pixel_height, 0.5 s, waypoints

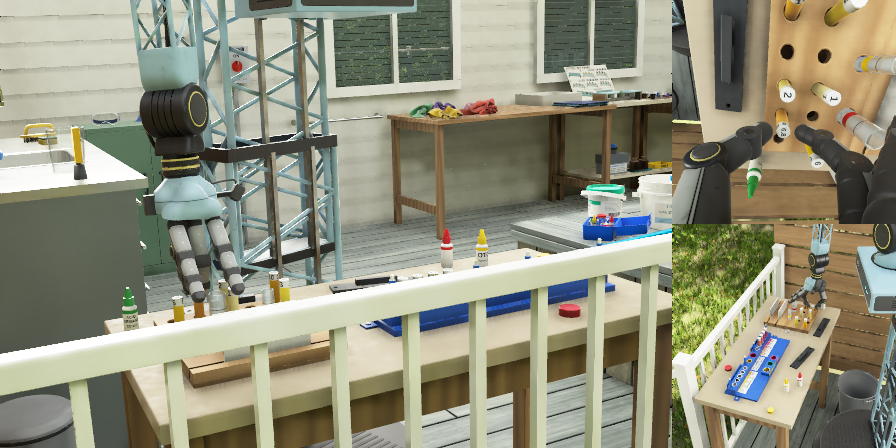R -246 353 1222, 4 100 -5, 46 -7 -89, 25, tips 0 -26 176, 30 123 159, 0 23 178, -30 122 159. Camera 432, -1 21 98, 100 5 0

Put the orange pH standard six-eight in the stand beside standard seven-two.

R194283078500500500490t500505500i500503497m500495500r500503497
